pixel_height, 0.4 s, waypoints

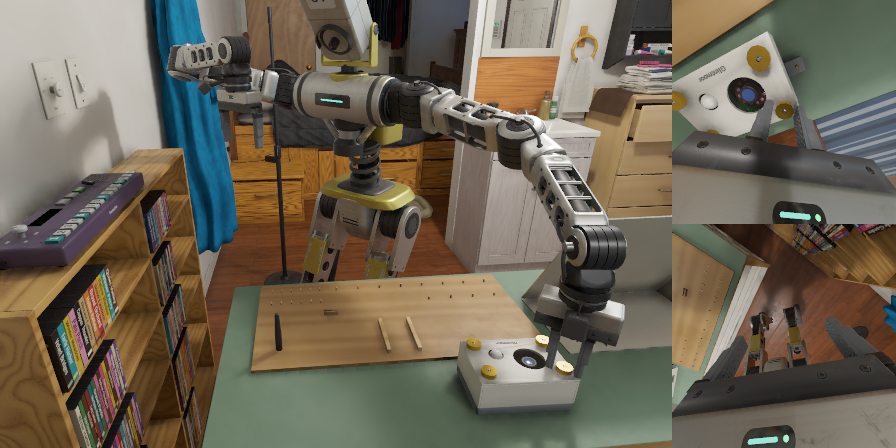R -235 242 1084, 0 100 0, -78 0 63, 110. L 365 486 550, 0 100 0, 84 0 -54, 30. Base. Camera 569, 0 40 92, 100 0 0

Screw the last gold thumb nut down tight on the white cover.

R242139327 L564363082500484500496 B500500500
